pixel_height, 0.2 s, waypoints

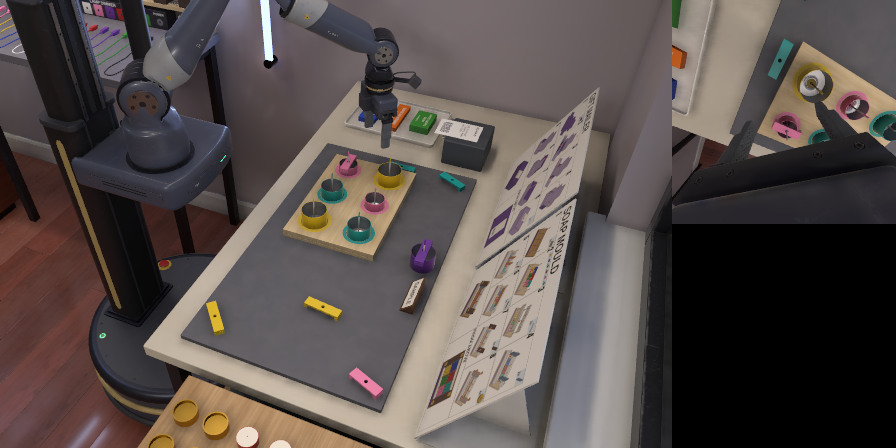R 101 833 1259, 0 100 0, 37 0 -93, 86. Base. Camera 971, 0 67 74, 100 0 0

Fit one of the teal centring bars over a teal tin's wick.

R381132134500482500500 B500500499
